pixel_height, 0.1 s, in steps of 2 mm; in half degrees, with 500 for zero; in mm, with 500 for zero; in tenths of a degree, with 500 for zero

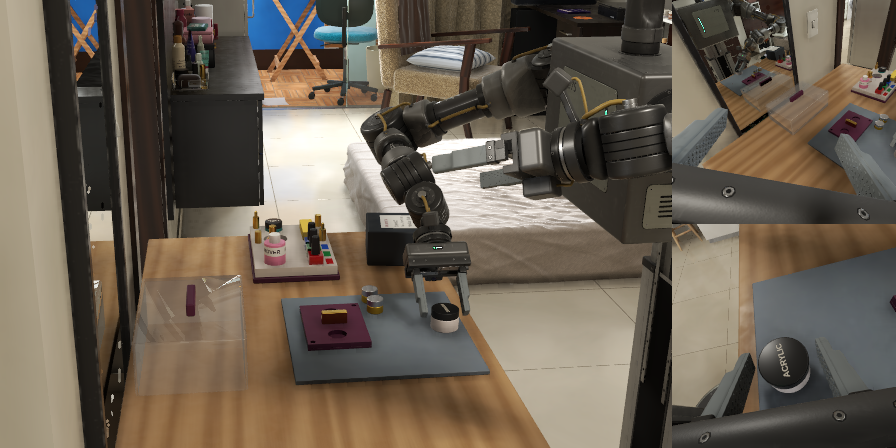R 194 692 1480, 10 62 -78, -99 0 -12, 63. L 163 333 1102, -80 32 50, 59 38 71, 110. Base. Camera 1577, 0 34 94, 100 -1 0

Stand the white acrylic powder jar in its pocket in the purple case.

R444307442500500500479 L466171622 B500500500
